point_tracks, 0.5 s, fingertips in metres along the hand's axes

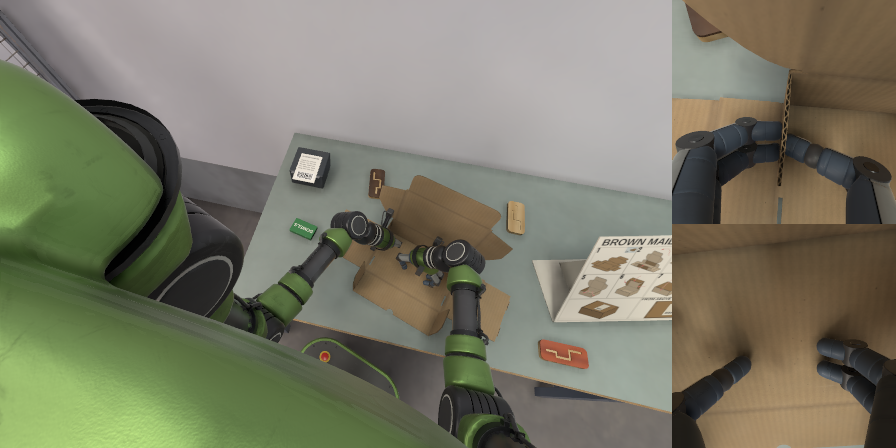R 247 153 953, 0 46 89, 85 47 -25, 60, tips 0 -39 137, 12 38 138, -12 38 138. L 157 35 981, 28 -1 96, 85 47 -24, 0, tips 0 6 128, 12 -9 129, -12 -8 131. Base. Camera 926, 0 -46 -89
0: (424.7, 258.7, 0.847)
1: (403.1, 266.0, 0.963)
2: (426.6, 279.1, 0.943)
3 thumb: (0.000, -0.039, 0.137)
4 index: (0.012, 0.038, 0.138)
5 middle: (-0.012, 0.038, 0.138)
10: (378.6, 236.0, 0.866)
11: (386.8, 235.5, 0.979)
12: (381.3, 232.5, 0.984)
13 thumb: (0.000, 0.006, 0.128)
14 index: (0.012, -0.009, 0.129)
15 middle: (-0.012, -0.008, 0.131)
base: (0.000, 0.000, 0.000)

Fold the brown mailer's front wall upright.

0: (423.7, 260.9, 0.856)
1: (402.1, 268.0, 0.973)
2: (426.0, 281.4, 0.952)
3 thumb: (0.000, -0.042, 0.138)
4 index: (0.012, 0.036, 0.138)
5 middle: (-0.012, 0.041, 0.140)
10: (378.5, 237.3, 0.874)
11: (386.5, 237.5, 0.987)
12: (381.0, 234.5, 0.992)
13 thumb: (0.000, -0.009, 0.118)
14 index: (0.012, 0.009, 0.119)
15 middle: (-0.012, 0.008, 0.118)
base: (0.000, 0.000, -0.001)
